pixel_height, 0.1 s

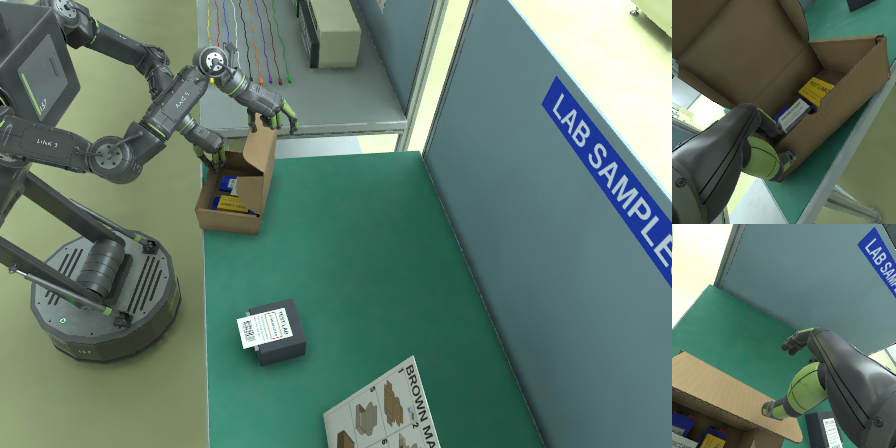R -79 805 964, 17 99 -2, 98 -17 -8, 83, tips 15 -2 124, 24 96 125, 7 96 125, -10 40 66, -21 39 59. L -261 1066 1073, 21 98 -7, -92 22 33, 0, tips 18 -36 122, 23 -49 125, 6 -45 121, -10 -42 56, -22 -41 51. Base. Camera 1117, 7 77 64, 100 -10 0

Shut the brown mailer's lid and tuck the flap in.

R272128310500500500500t500500500i500500500m500500500r500500500l500500500 L215171033501500502500t503462479i493521488m498514491r500500501l501501501 B500500500
